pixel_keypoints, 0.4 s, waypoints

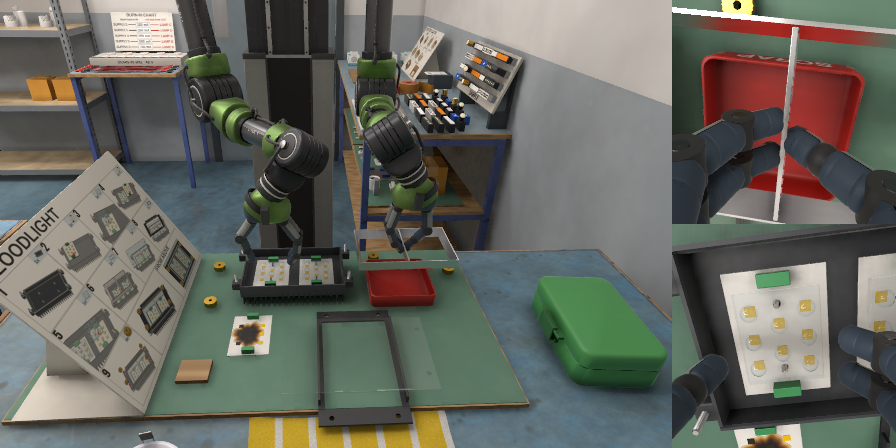R -133 65 891, 0 86 52, 100 -1 3, 65, tips 0 -42 146, 12 40 147, -12 40 146. L 142 41 903, -11 86 50, 99 7 10, 0, tips 0 8 145, 12 -7 146, -12 -7 146. Base. Camera 1347, 1 -87 -50

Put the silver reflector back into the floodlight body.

R375459487382543492422524477t500500500i500501500m500500500 L556441487552520488539519488t500488495i500511495m500512494 B500500500
